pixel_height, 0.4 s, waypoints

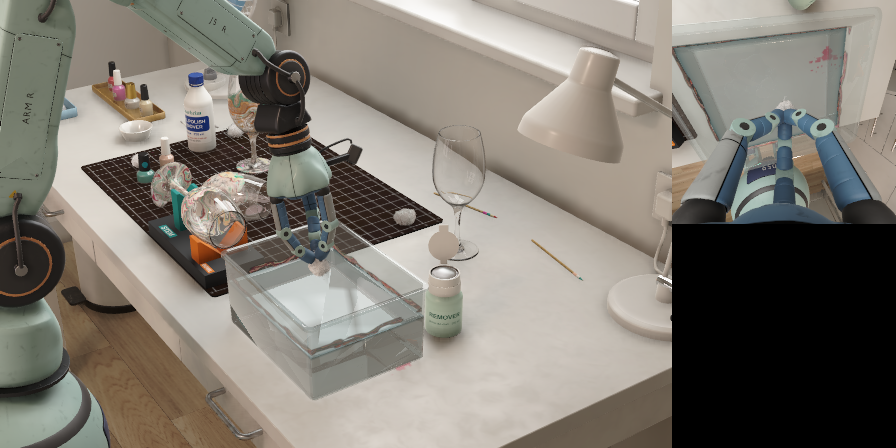R -51 728 1323, 19 97 -15, -10 -13 -99, 0, tips 0 -7 148, 5 3 148, -9 7 149. Base. Camera 878, -1 46 89, 100 3 0

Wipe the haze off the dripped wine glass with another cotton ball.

R321284090500501499500t500509495i490494494m511492494 B500500500
